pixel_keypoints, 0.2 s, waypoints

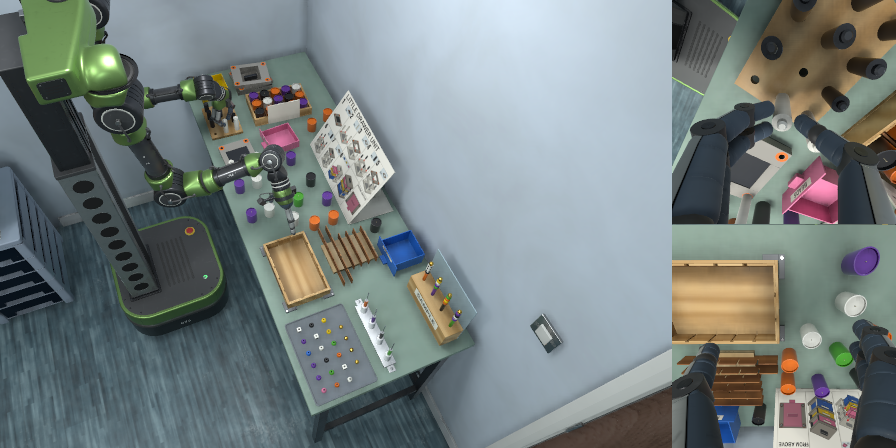R -180 -34 1770, -7 53 85, -48 -76 44, 126, tips 0 -75 146, 12 74 147, -12 74 147. L -453 -426 2110, -7 53 85, 59 -66 46, 20, tips 0 19 146, 12 -18 147, -12 -18 147. Base. Camera 1669, 7 -53 -84

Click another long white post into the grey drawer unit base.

R446454500456508500438460500i500500500m500500500 L385312503391342500387346504t500492498i500509498m500507498 B500500500
